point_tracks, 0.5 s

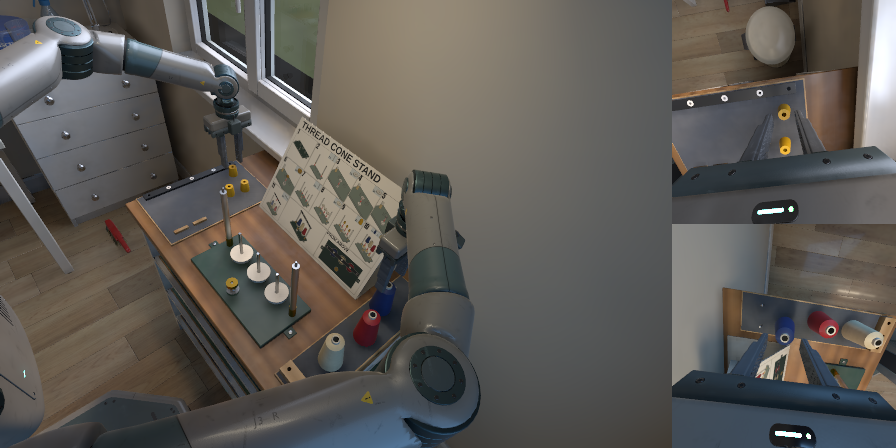R 124 120 819, -12 68 72, -72 44 -54, 60. L -329 -200 1151, -12 68 72, 72 -43 54, 40. Base. Camera 798, 13 -68 -72
0: (404.1, 242.3, 0.732)
1: (401.2, 267.7, 0.840)
2: (378.4, 285.9, 0.797)
10: (227.6, 126.5, 1.064)
11: (239.2, 156.4, 1.167)
12: (222.5, 162.9, 1.135)
base: (0.000, 0.000, 0.000)

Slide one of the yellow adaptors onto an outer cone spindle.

10: (228.7, 135.2, 1.087)
11: (239.9, 163.8, 1.189)
12: (223.5, 170.4, 1.157)
